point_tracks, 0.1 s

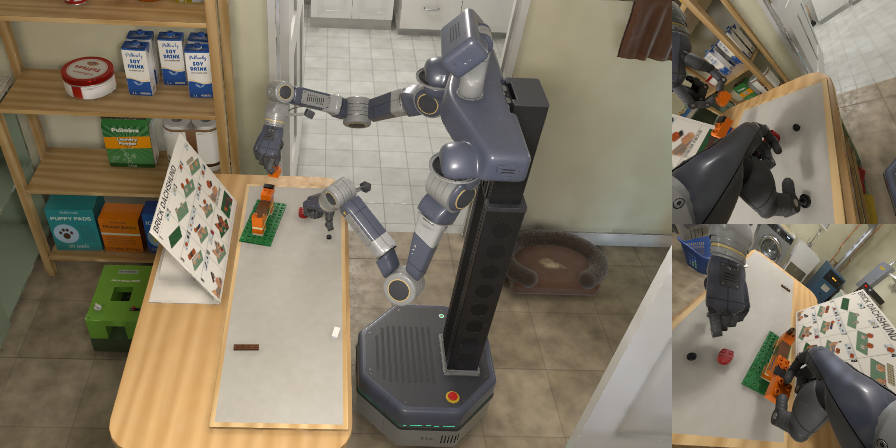R -190 -165 2049, -4 73 68, -27 65 -71, 7, tips 17 31 106, 18 62 107, 6 43 65, -9 41 57, -21 40 52. L -41 -5 2015, -5 74 67, 50 60 -62, 23, tips 17 -20 106, 16 -73 108, 6 -43 74, -10 -40 66, -21 -39 60. Base. Camera 2253, 4 -74 -67
0: (271.9, 136.9, 1.967)
1: (274.4, 166.4, 2.059)
2: (271.4, 171.8, 2.039)
3: (0.017, 0.031, 0.106)
4: (0.018, 0.062, 0.107)
5: (0.006, 0.043, 0.065)
6: (-0.009, 0.041, 0.057)
7: (-0.021, 0.040, 0.052)
10: (322.6, 190.6, 1.935)
11: (324.7, 225.7, 2.002)
12: (317.8, 217.1, 2.029)
13: (0.017, -0.020, 0.106)
14: (0.016, -0.073, 0.108)
15: (0.006, -0.043, 0.074)
16: (-0.010, -0.040, 0.066)
17: (-0.021, -0.039, 0.060)
base: (0.000, 0.000, 0.000)

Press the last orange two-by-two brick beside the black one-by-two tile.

0: (266.6, 144.3, 1.931)
1: (268.8, 174.7, 2.020)
2: (266.9, 178.8, 2.005)
3: (0.017, 0.033, 0.105)
4: (0.019, 0.057, 0.105)
5: (0.006, 0.045, 0.063)
6: (-0.010, 0.042, 0.056)
7: (-0.021, 0.041, 0.052)
10: (322.6, 190.6, 1.934)
11: (324.8, 225.7, 2.002)
12: (317.8, 217.0, 2.029)
13: (0.016, -0.020, 0.107)
15: (0.007, -0.043, 0.074)
16: (-0.010, -0.040, 0.065)
17: (-0.021, -0.039, 0.059)
